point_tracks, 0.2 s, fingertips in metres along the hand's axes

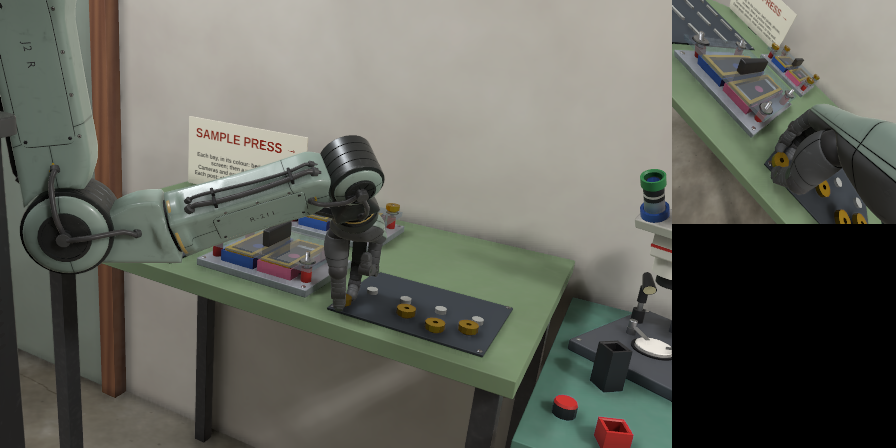R 10 109 993, -8 94 32, 23 -30 93, 21, tips 20 36 148, 31 76 150, 8 76 150, -13 49 72. Camera 431, 8 -95 -31
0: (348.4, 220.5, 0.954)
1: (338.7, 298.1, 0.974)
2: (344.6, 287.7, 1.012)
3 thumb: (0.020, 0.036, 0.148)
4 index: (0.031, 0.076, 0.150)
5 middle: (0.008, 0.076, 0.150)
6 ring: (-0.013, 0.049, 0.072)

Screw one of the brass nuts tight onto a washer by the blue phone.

0: (349.5, 210.2, 0.949)
1: (340.9, 286.5, 0.976)
2: (344.6, 280.1, 1.000)
3 thumb: (0.020, 0.048, 0.145)
4 index: (0.030, 0.070, 0.148)
5 middle: (0.008, 0.070, 0.147)
6 ring: (-0.013, 0.050, 0.069)
